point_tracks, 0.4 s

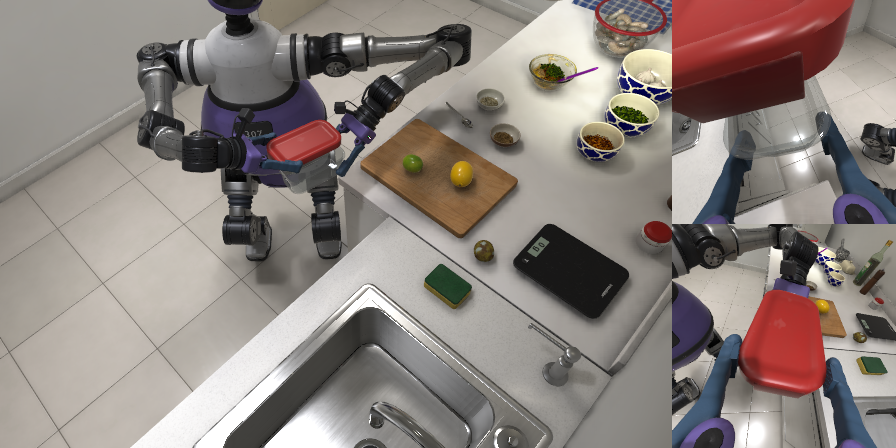R -120 -162 1149, 73 -11 68, 57 64 -51, 97. L -11 -161 1275, -64 74 22, -58 -64 50, 76. Camera 1083, -6 -58 -81
0: (236.8, 152.2, 1.067)
1: (269.0, 137.3, 1.179)
2: (295.9, 166.7, 1.119)
10: (361.5, 121.7, 1.249)
11: (319.9, 148.1, 1.299)
12: (341.8, 170.3, 1.251)

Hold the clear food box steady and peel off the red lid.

0: (236.4, 152.2, 1.067)
1: (269.8, 138.4, 1.176)
2: (294.5, 165.4, 1.121)
10: (365.5, 121.5, 1.246)
11: (327.2, 152.5, 1.286)
12: (344.7, 168.1, 1.252)
